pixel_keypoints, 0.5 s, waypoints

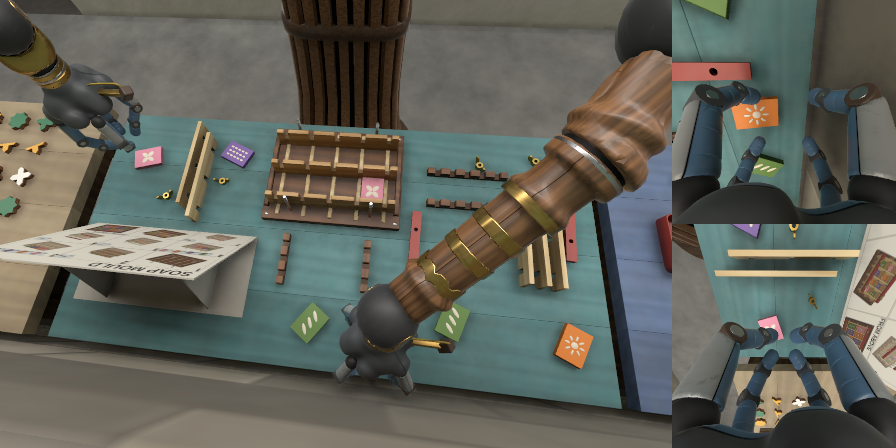R -478 -197 756, 6 34 94, -77 61 -17, 30, tips 0 -25 178, 25 0 179, 0 25 179, -25 0 179. L 77 257 684, 4 49 87, 60 69 -41, 95, tips 0 57 179, 57 0 179, 0 -58 179, -58 -1 179. Base. Camera 1604, -6 -33 -94

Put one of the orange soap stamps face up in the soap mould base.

Rt500500500i500500500m500500500r500500500 L539669540555724533518651535t500501500i501500500m500499500r500500500 B500500500
